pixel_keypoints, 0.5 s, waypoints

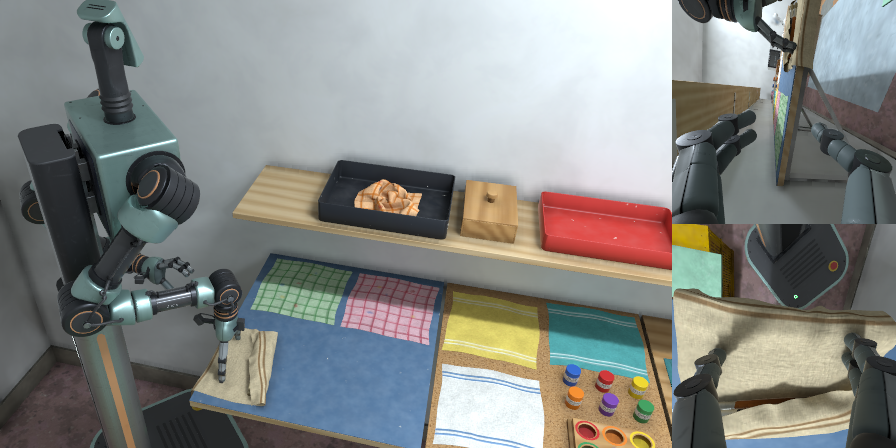R -284 346 1573, -7 82 57, 6 -56 82, 126, tips 0 -74 146, 12 73 146, -12 74 146. L -446 175 1787, 91 31 -27, -14 86 50, 61, tips 0 40 146, 12 -39 147, -12 -39 147. Base. Camera 1975, 2 -82 -56

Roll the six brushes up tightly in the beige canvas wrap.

R389646500385725502395666498t500501500i500499500m500497501 L318566500351604501351567499t500500500i500500500m500500500 B500500500
